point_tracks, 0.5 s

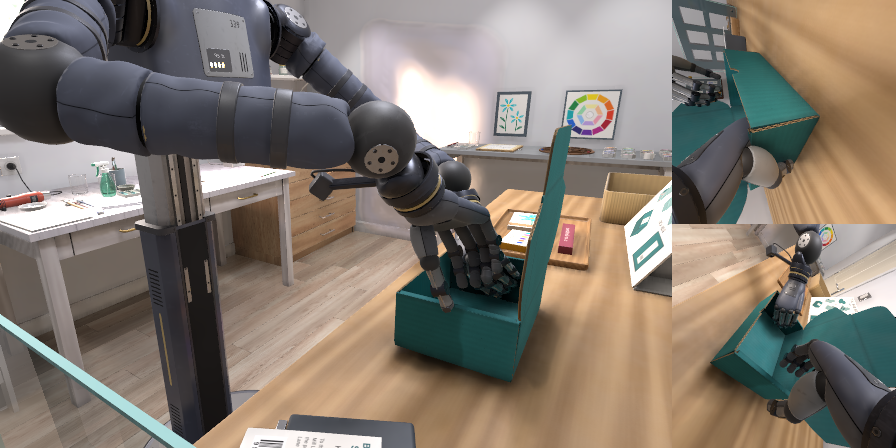R 148 79 508, 29 95 11, 59 -27 76, 52, tips 15 14 125, 22 81 125, 4 80 125, -12 80 121, -28 80 110. L 286 110 720, 64 77 -6, 52 -37 77, 4, tips 15 -39 122, 22 -58 123, 3 -57 124, -12 -56 120, -27 -58 109. Base. Camera 1195, -2 -96 -29
0: (429.0, 193.6, 0.496)
1: (444.0, 299.0, 0.481)
2: (465.6, 276.3, 0.536)
3: (0.015, 0.014, 0.125)
4: (0.022, 0.081, 0.125)
5: (0.004, 0.080, 0.125)
6: (-0.012, 0.080, 0.121)
7: (-0.028, 0.080, 0.110)
10: (454.0, 233.1, 0.727)
11: (500.8, 282.8, 0.729)
12: (497.9, 289.4, 0.711)
13: (0.015, -0.039, 0.122)
14: (0.022, -0.058, 0.123)
15: (0.003, -0.057, 0.124)
16: (-0.012, -0.056, 0.120)
17: (-0.027, -0.058, 0.109)
base: (0.000, 0.000, 0.000)

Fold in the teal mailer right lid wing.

0: (433.5, 162.0, 0.463)
1: (427.0, 273.3, 0.468)
2: (468.9, 253.7, 0.504)
3: (0.016, 0.013, 0.125)
4: (0.021, 0.080, 0.126)
5: (0.004, 0.081, 0.125)
7: (-0.028, 0.083, 0.110)
10: (455.3, 241.9, 0.735)
11: (500.0, 293.1, 0.734)
12: (497.3, 298.6, 0.719)
13: (0.021, -0.072, 0.105)
14: (0.020, -0.042, 0.117)
15: (0.004, -0.050, 0.120)
16: (-0.012, -0.055, 0.120)
